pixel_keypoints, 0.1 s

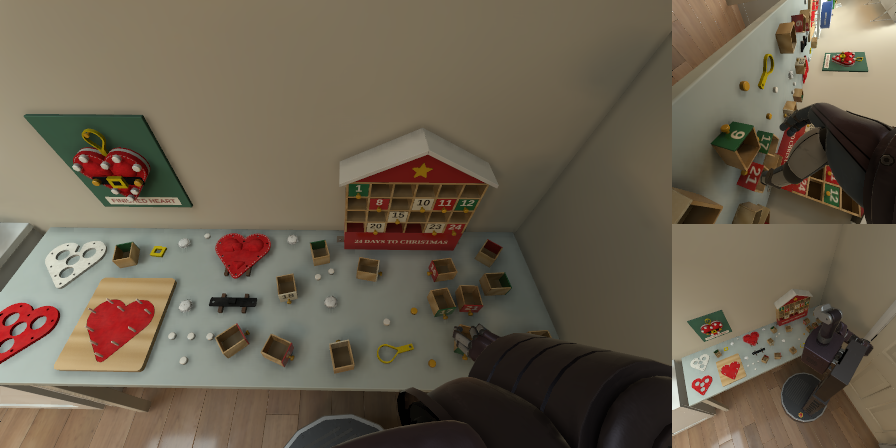R 299 242 638, 21 -10 97, -96 -22 18, 60, tips 12 3 105, 20 76 106, 5 76 105, -8 34 55, -18 32 50. Base. Head -26 52. Camera 1522, 0 -62 -78

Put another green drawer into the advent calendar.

R654722514659683511617666513t500500500i500500500m500500500r500500500l500500500 B500500500 E501500
